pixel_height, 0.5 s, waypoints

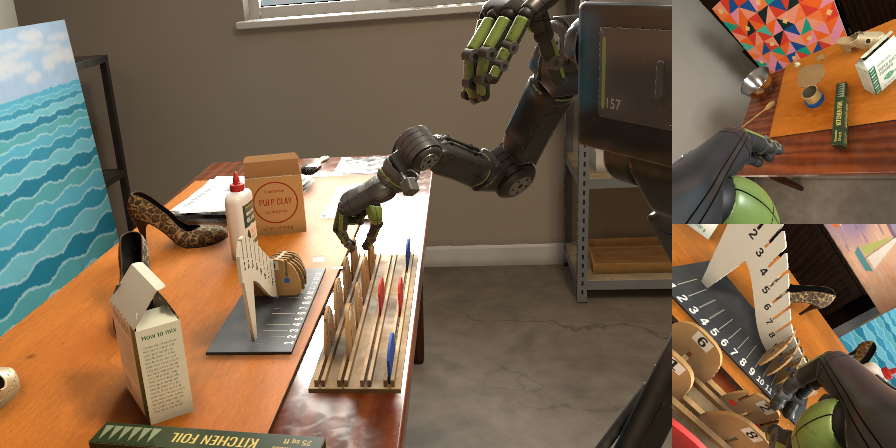R 2 504 1417, -9 97 21, -99 -10 4, 12, tips 15 33 124, 24 60 125, 6 60 125, -10 40 66, -21 39 60. L 193 142 901, 0 100 0, 92 0 38, 96, tips 15 12 123, 21 -106 124, 4 -106 125, -13 -107 122, -28 -104 102. Base. Camera 625, -3 31 95, 100 8 0

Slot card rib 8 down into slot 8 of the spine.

R362246114500510500499t500500500i500500500m500500500r500500500l500499500 L514082484500500500500 B500500500
